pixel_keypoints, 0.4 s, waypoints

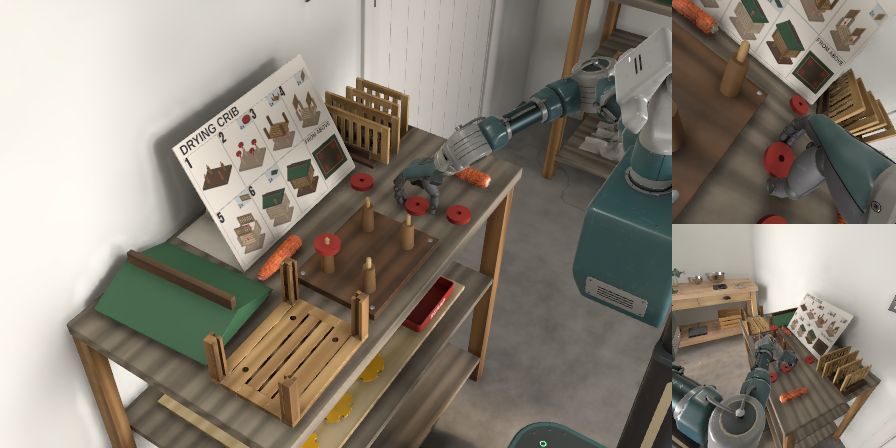R 183 -47 1855, 2 74 67, -83 -37 43, 61, tips 15 9 125, 24 85 125, 6 85 125, -10 40 66, -21 39 60. Base. Camera 2063, -2 -73 -68

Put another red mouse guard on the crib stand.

R582405500592475502567459499t500507500i500492500m500492500r500500500l500500499 B500500500
